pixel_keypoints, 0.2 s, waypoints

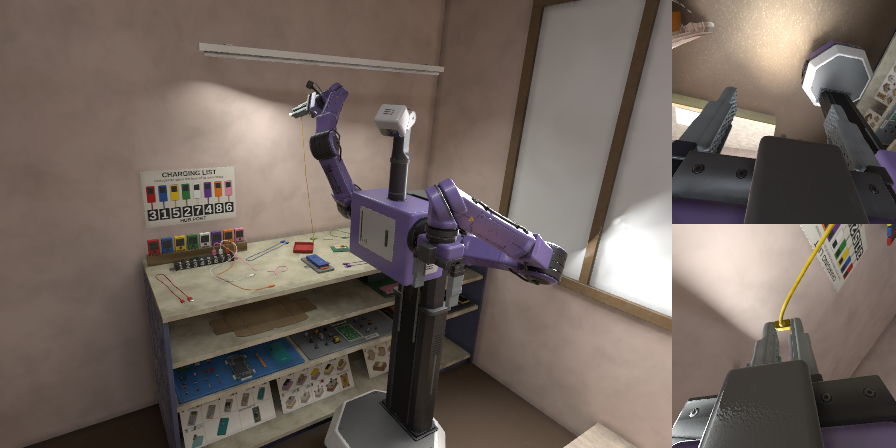R -172 -479 1726, -85 22 49, -6 86 -50, 15. L 220 149 895, -3 95 30, -51 -28 81, 94. Base. Camera 753, 4 -95 -30

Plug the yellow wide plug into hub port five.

R482318501460331499460336503 L604522501581582501617613501 B532500499
